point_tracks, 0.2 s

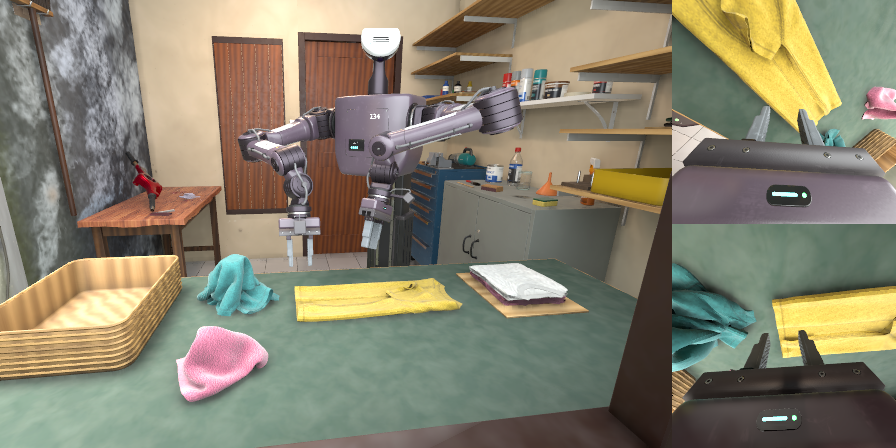R -98 104 944, 3 100 1, 99 -3 13, 41. L 94 56 965, -21 98 -3, -53 -14 -83, 40. Base. Camera 453, 0 -96 -27
0: (298.2, 217.2, 0.942)
1: (288.5, 261.2, 0.940)
2: (310.5, 260.2, 0.948)
10: (377.1, 201.5, 0.969)
11: (363.6, 242.0, 0.940)
12: (373.2, 243.9, 0.990)
base: (0.000, 0.000, 0.000)

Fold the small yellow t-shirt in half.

0: (298.4, 217.4, 0.942)
1: (288.7, 261.4, 0.940)
2: (310.7, 260.4, 0.948)
10: (376.9, 203.2, 0.941)
11: (362.6, 245.3, 0.919)
12: (373.9, 246.6, 0.966)
